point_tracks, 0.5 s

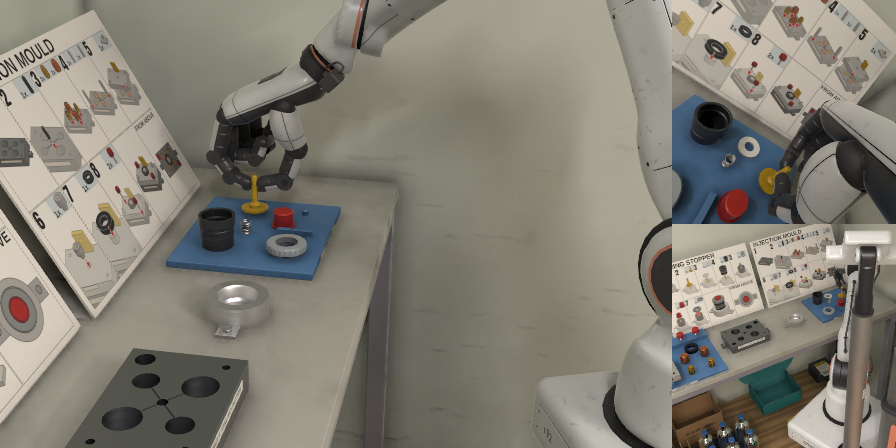R -117 -48 1333, -8 90 42, -97 -17 17, 0, tips 24 51 154, 26 76 156, 9 61 101, -14 57 90, -30 56 81. Camera 542, 2 -91 -41
0: (256.4, 108.4, 1.282)
1: (259.0, 190.2, 1.331)
2: (245.5, 187.9, 1.334)
3: (0.024, 0.051, 0.154)
4: (0.026, 0.076, 0.156)
5: (0.009, 0.061, 0.101)
6: (-0.014, 0.057, 0.090)
7: (-0.030, 0.056, 0.081)

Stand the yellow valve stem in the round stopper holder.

0: (251.8, 84.6, 1.208)
1: (254.5, 172.2, 1.257)
2: (240.1, 169.9, 1.260)
3: (0.025, 0.058, 0.152)
4: (0.027, 0.071, 0.153)
5: (0.009, 0.062, 0.094)
6: (-0.014, 0.058, 0.083)
7: (-0.030, 0.058, 0.075)
